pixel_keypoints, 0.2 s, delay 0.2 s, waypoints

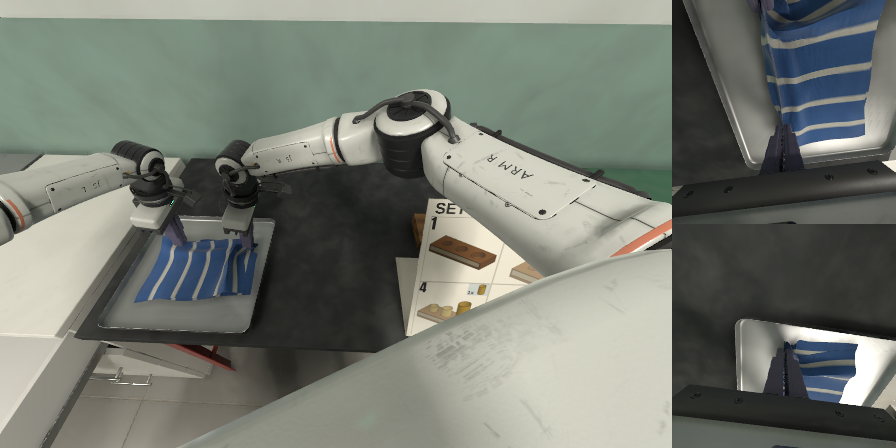R -230 45 633, -21 60 77, -4 78 -62, 3. L -411 41 638, -21 60 77, -3 79 -62, 3. Base. Camera 555, 0 -62 -79

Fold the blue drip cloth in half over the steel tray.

R409474513416507526411532497 L330471512340526498349505523 B500500500
